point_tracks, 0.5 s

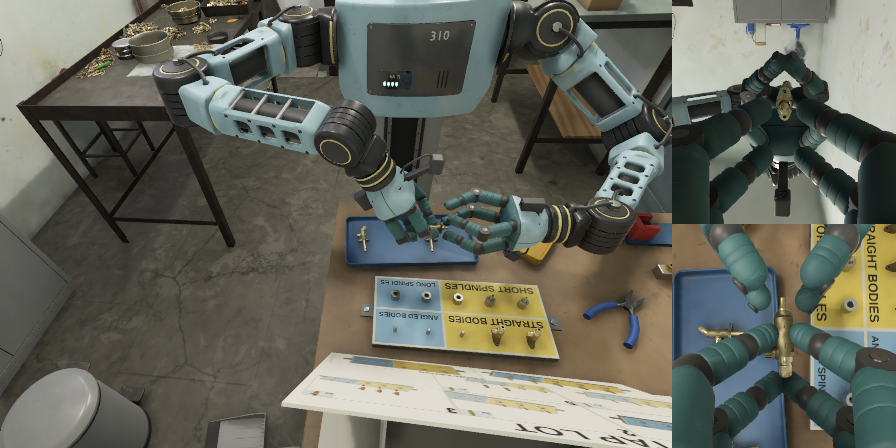R 143 11 602, 59 59 55, -8 72 -69, 5, tips 18 -10 130, 19 11 131, -19 3 129, -19 -6 129. L 188 -5 579, -99 -4 12, -11 73 -67, 15, tips 19 15 131, 19 -16 131, -19 -15 131, -19 15 131. Base. Camera 567, -6 -67 -74
0: (383.5, 182.4, 0.536)
1: (420.0, 224.0, 0.611)
2: (421.1, 234.9, 0.594)
3: (0.018, -0.010, 0.130)
4: (0.019, 0.011, 0.131)
5: (-0.019, 0.003, 0.129)
6: (-0.019, -0.006, 0.129)
10: (531.2, 222.5, 0.565)
11: (453.4, 227.8, 0.568)
12: (451.0, 212.0, 0.591)
13: (0.019, 0.015, 0.131)
14: (0.019, -0.016, 0.131)
15: (-0.019, -0.015, 0.131)
16: (-0.019, 0.015, 0.131)
base: (0.000, 0.000, 0.000)

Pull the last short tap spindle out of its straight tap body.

0: (383.5, 182.4, 0.536)
1: (420.1, 225.0, 0.609)
2: (421.0, 233.8, 0.595)
3: (0.018, 0.012, 0.118)
4: (0.019, -0.025, 0.105)
5: (-0.019, -0.026, 0.107)
6: (-0.019, 0.023, 0.108)
10: (546.1, 221.8, 0.563)
11: (467.9, 227.2, 0.566)
12: (464.9, 211.4, 0.589)
13: (0.019, 0.016, 0.131)
16: (-0.019, 0.014, 0.131)
